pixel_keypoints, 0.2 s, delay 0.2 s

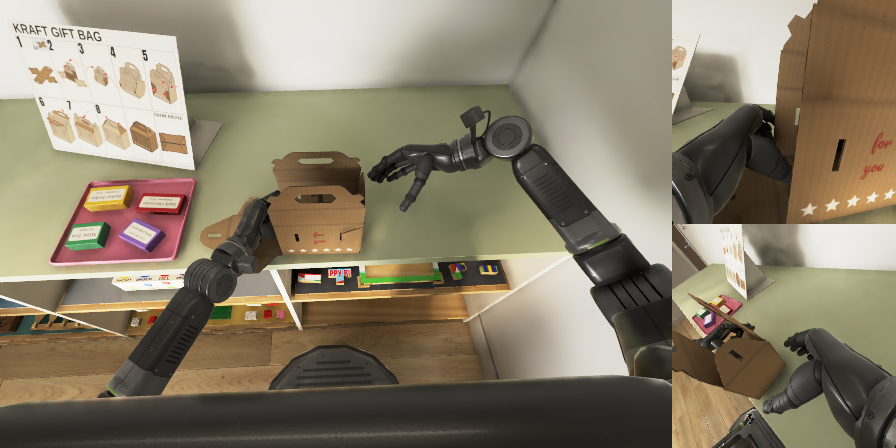R 108 -71 594, -63 72 28, -47 -64 60, 95, tips 15 -7 124, 21 103 125, 4 103 125, -12 101 122, -28 95 107. L -102 -23 666, 70 -11 70, 18 98 -3, 56, tips 22 1 125, 15 -97 126, 6 -44 74, -10 -40 66, -21 -40 59. Base. Head -2 57. Camera 1389, 0 -53 -85

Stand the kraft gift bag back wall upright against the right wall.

R590343406572448469541419408t500523500i500479501m500479500r500481500l500488502 L408496519459517520453461519t480512495i501501500m500500500r500500500l500500499 B500500500
